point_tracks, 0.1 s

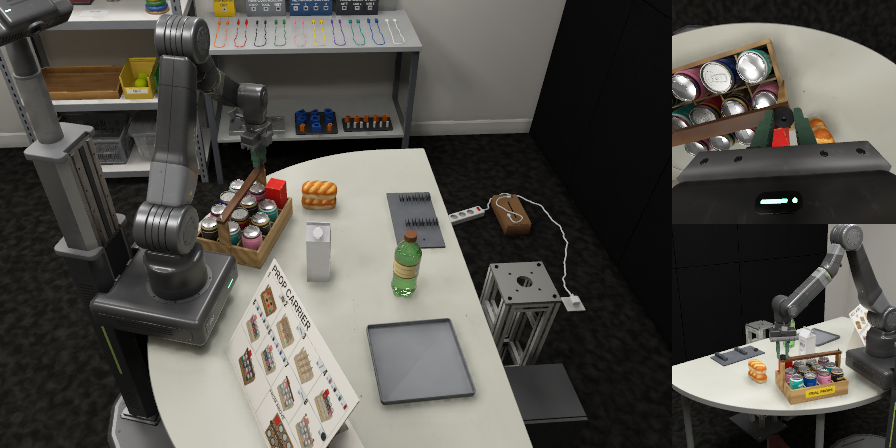R -242 -198 1749, -1 75 66, 46 -58 68, 26. Base. Camera 1184, 2 -76 -65
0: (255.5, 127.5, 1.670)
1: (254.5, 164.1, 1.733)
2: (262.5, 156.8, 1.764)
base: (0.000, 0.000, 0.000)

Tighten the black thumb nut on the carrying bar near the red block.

0: (255.8, 127.4, 1.669)
1: (253.6, 162.2, 1.740)
2: (263.7, 158.5, 1.757)
